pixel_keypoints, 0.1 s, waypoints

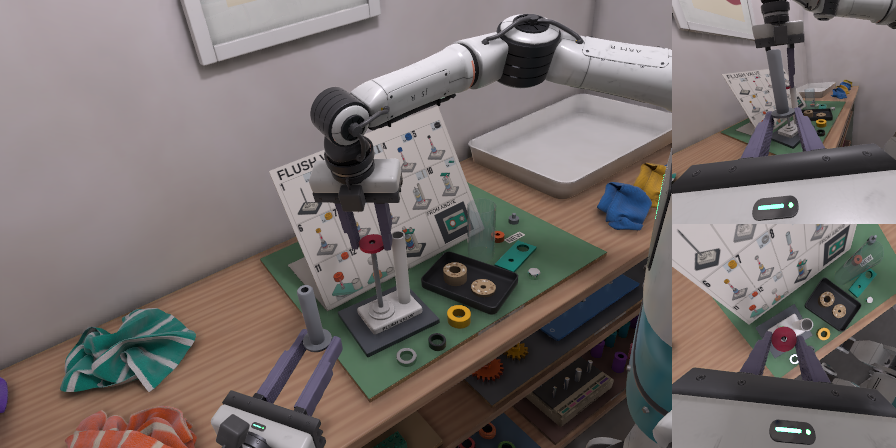R 60 28 803, 21 65 73, 96 2 -29, 45. L -24 171 673, 41 -56 72, 90 12 -42, 39. Base. Camera 682, -15 -82 -55

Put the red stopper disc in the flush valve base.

R523460512519530509552532512 L440785498498684503468672496 B500500500
